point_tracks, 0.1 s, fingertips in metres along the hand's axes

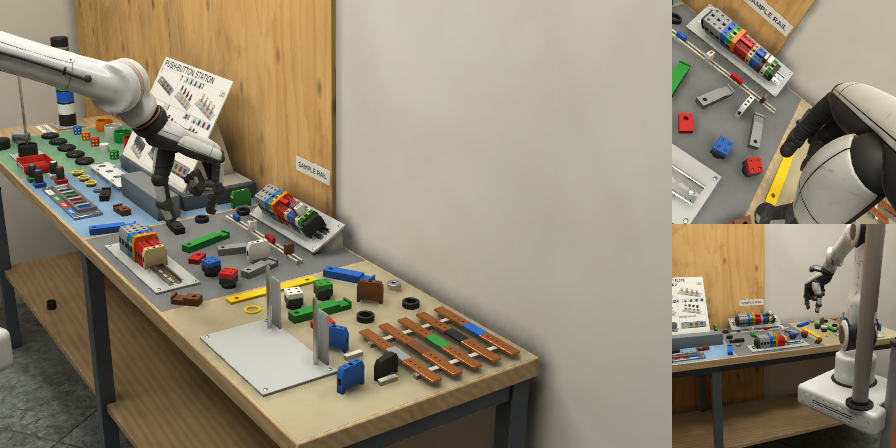R -275 -28 1746, 0 94 35, 80 -21 56, 40, tips 22 24 176, 22 109 178, 9 62 105, -14 57 93, -30 56 83. Base. Camera 1532, 0 -94 -34
0: (186.7, 147.1, 1.704)
1: (176.0, 211.3, 1.730)
2: (204.3, 205.0, 1.763)
3 thumb: (0.022, 0.024, 0.176)
4 index: (0.022, 0.109, 0.178)
5 middle: (0.009, 0.062, 0.105)
6 ring: (-0.014, 0.057, 0.093)
7 little: (-0.030, 0.056, 0.083)
base: (0.000, 0.000, 0.000)

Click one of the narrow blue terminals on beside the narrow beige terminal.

0: (202.8, 154.2, 1.664)
1: (192.0, 220.1, 1.688)
2: (220.5, 213.3, 1.722)
5 middle: (0.009, 0.062, 0.106)
7 little: (-0.030, 0.055, 0.085)
